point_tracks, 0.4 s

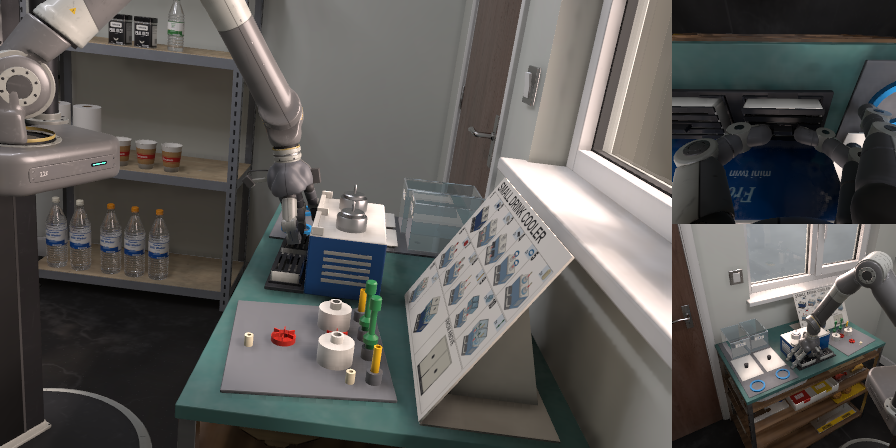R -83 30 1387, 11 95 29, 10 -30 95, 27, tips 0 -28 157, 30 103 172, 0 23 160, -30 103 172. Base. Camera 507, 11 -95 -31
0: (290.2, 183.9, 1.352)
1: (295.7, 240.3, 1.364)
2: (299.0, 233.4, 1.409)
3: (0.000, -0.028, 0.157)
4: (0.030, 0.103, 0.172)
5: (0.000, 0.023, 0.160)
6: (-0.030, 0.103, 0.172)
base: (0.000, 0.000, 0.000)

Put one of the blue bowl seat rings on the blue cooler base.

0: (290.6, 177.9, 1.350)
1: (296.0, 234.8, 1.360)
2: (299.6, 227.3, 1.409)
3: (0.000, -0.029, 0.158)
4: (0.030, 0.122, 0.159)
5: (0.000, 0.026, 0.160)
6: (-0.030, 0.122, 0.159)
